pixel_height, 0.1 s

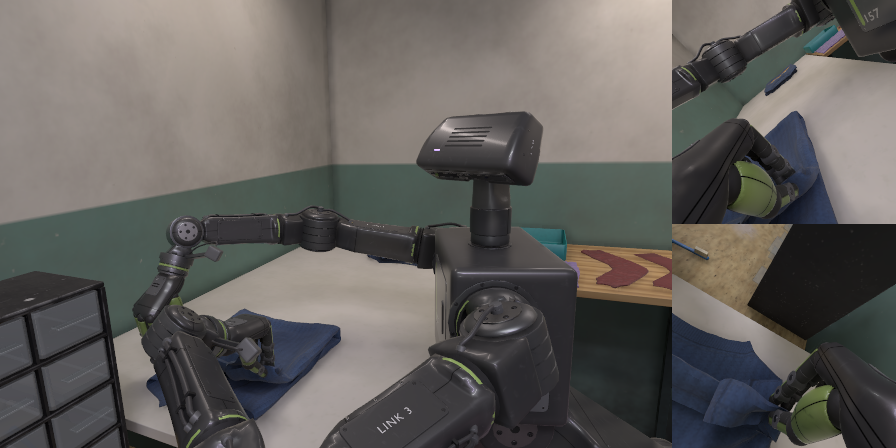R -341 391 792, 9 99 12, -54 15 -83, 2, tips 14 32 125, 22 48 125, 4 51 126, -12 47 122, -28 49 109. L -138 391 699, 18 91 37, -40 41 -82, 2, tips 14 -36 125, 19 -53 126, 4 -52 126, -13 -48 122, -28 -49 109. Base. Camera 461, -1 20 98, 100 4 0

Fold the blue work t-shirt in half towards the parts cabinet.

R169351057500500500498t504527490i498487495m501492497r500500500l500500500 L264373057500500500498t504476490i501517493m499506496r500501500l500500500 B500500500
